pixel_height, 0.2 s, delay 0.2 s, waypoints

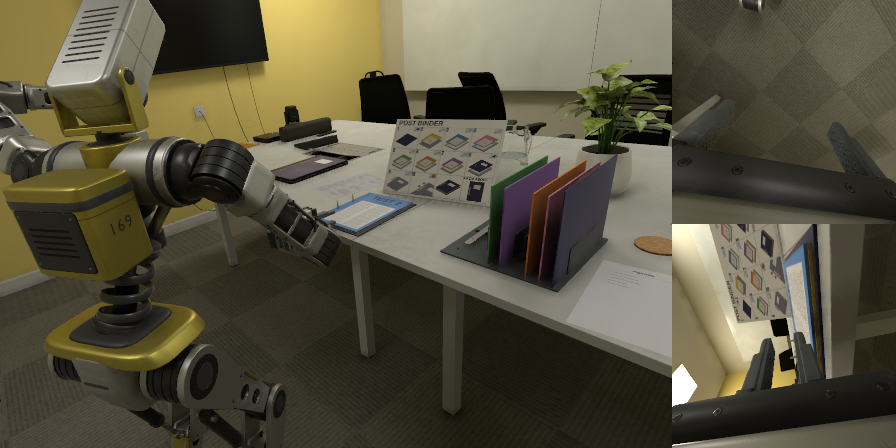R -69 500 1185, 72 7 69, -2 100 -8, 24. L -615 274 1128, 0 100 0, -95 0 31, 110. Base. Camera 548, -4 40 91, 99 10 0

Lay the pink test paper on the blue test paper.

R345205103477500477500 L137172275 B500500500
